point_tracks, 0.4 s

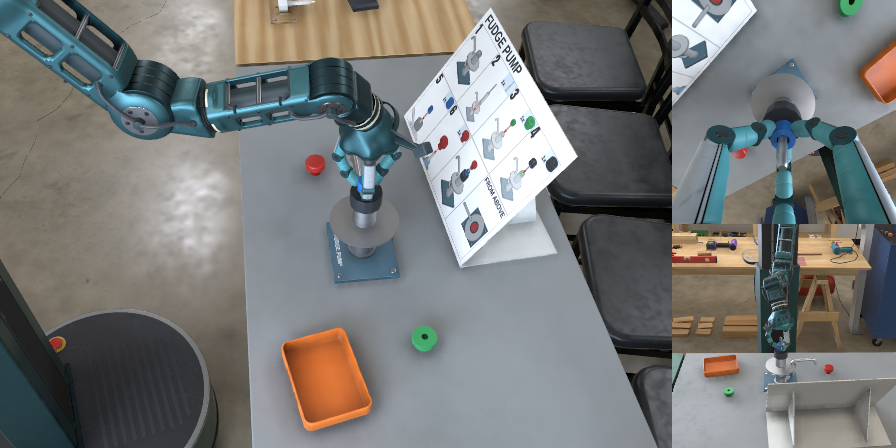R 49 -68 1140, -2 64 77, -85 39 -34, 20, tips 0 -20 151, 16 9 150, -15 9 150. Base. Camera 1817, 2 -64 -77
0: (368.2, 128.5, 1.047)
1: (374.5, 177.5, 1.147)
2: (354.2, 186.6, 1.133)
3: (0.000, -0.020, 0.151)
4: (0.016, 0.009, 0.150)
5: (-0.015, 0.009, 0.150)
base: (0.000, 0.000, 0.000)

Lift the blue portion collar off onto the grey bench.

0: (369.3, 95.0, 0.999)
1: (372.1, 150.9, 1.096)
2: (358.5, 156.6, 1.087)
3: (0.000, -0.001, 0.141)
4: (-0.006, -0.004, 0.136)
5: (0.006, -0.003, 0.136)
